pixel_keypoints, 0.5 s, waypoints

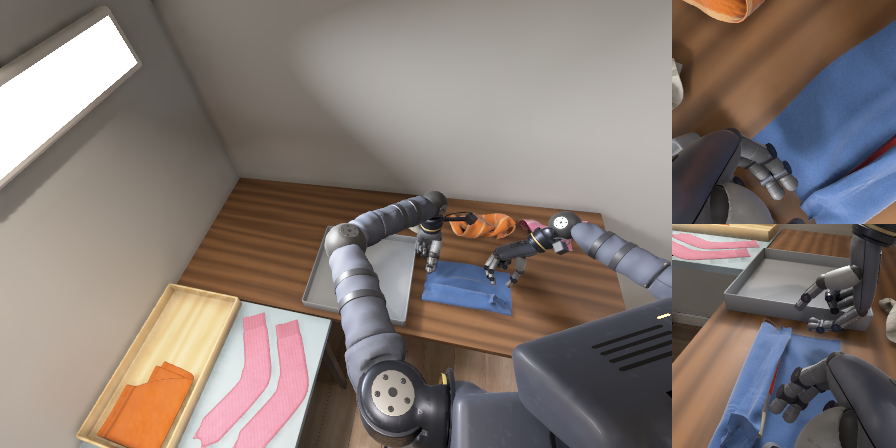R 476 165 954, -8 92 39, -92 -22 33, 24, tips 15 28 124, 24 66 125, 7 67 125, -10 41 66, -21 39 59. L 290 136 1016, -13 99 9, -34 4 -94, 23, tips 15 -28 124, 23 -66 125, 6 -66 125, -10 -41 66, -21 -40 59. Base. Camera 972, -14 -61 -78

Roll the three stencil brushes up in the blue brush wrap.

R693526445683581469670574469t500501500i500500500m500500500r500500500l500500500 L597496451588557476591548482t500500500i500500500m500501500r500500500l501500499 B500500500
